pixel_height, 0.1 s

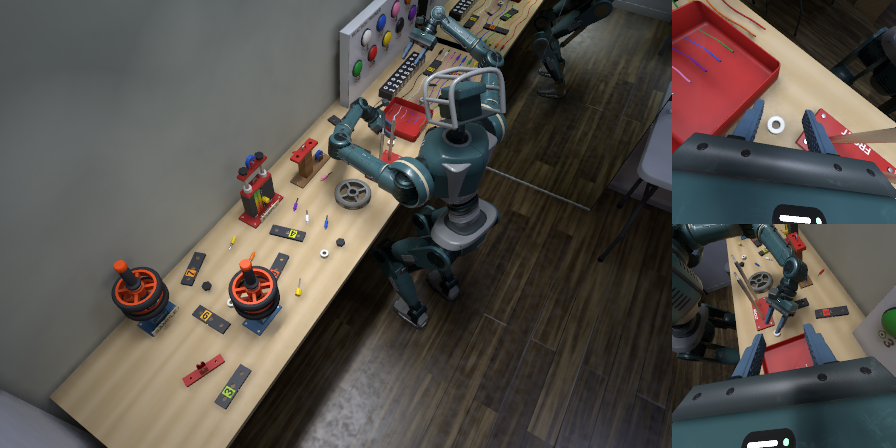R 303 1190 1723, -54 59 -60, -75 -2 66, 54. L 237 1442 1547, 73 68 -4, -5 -1 -100, 54. Base. Camera 1521, -1 81 59, 100 1 0

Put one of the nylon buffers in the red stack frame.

R409058331 L390135058 B500500500
